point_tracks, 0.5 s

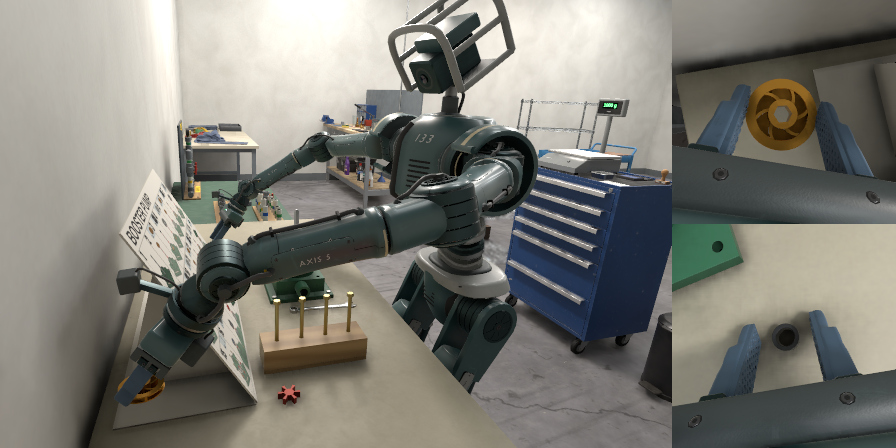R -426 51 1500, -57 82 -1, -42 -28 86, 42. L -265 210 577, -62 73 28, 10 -29 95, 55. Base. Camera 523, 4 -96 -29
0: (233.5, 209.3, 1.501)
1: (215.6, 240.2, 1.474)
2: (212.5, 234.7, 1.527)
10: (184.9, 318.5, 0.543)
11: (152.9, 361.3, 0.613)
12: (123.1, 396.5, 0.542)
base: (0.000, 0.000, 0.000)

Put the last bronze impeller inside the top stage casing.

0: (233.5, 209.3, 1.501)
1: (215.6, 240.2, 1.474)
2: (212.6, 234.7, 1.527)
10: (180.4, 222.6, 0.510)
11: (148.6, 279.9, 0.579)
12: (117.7, 301.7, 0.517)
